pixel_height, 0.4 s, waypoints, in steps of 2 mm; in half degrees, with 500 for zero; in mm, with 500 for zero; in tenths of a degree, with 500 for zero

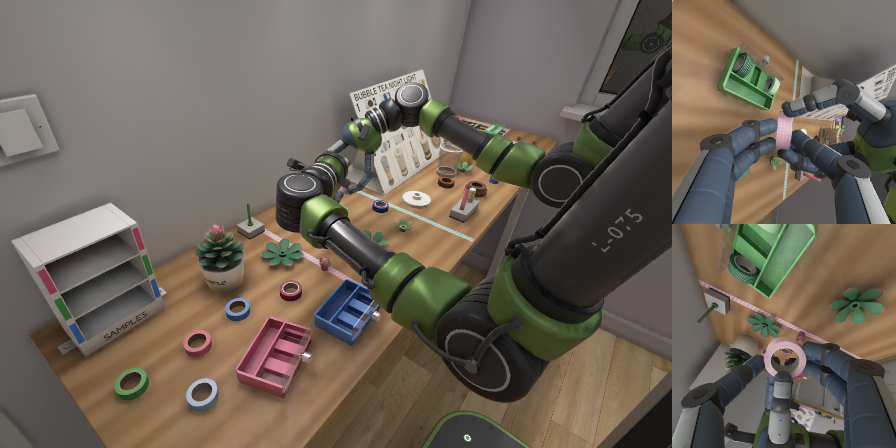R 28 406 734, -39 78 -49, 92 32 -22, 38, tips 0 -28 145, 12 28 146, -12 27 146. L 20 402 711, 18 62 77, 40 -76 52, 12, tips 0 15 144, 12 -15 146, -12 -15 146. Base. Camera 1354, 2 58 82, 100 -4 0

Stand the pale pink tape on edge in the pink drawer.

R341181475500500500501t500498500i500502500m500502500 L337184478500500500488t500491497i500507497m500508498
